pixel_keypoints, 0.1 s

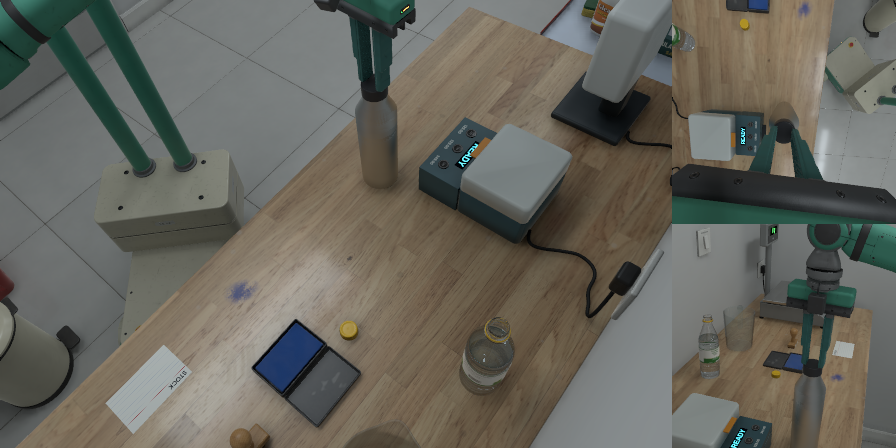R 60 -234 853, 11 53 84, -71 -55 44, 26. Camera 862, -11 -53 -84

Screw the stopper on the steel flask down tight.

R534207532545311527531287530
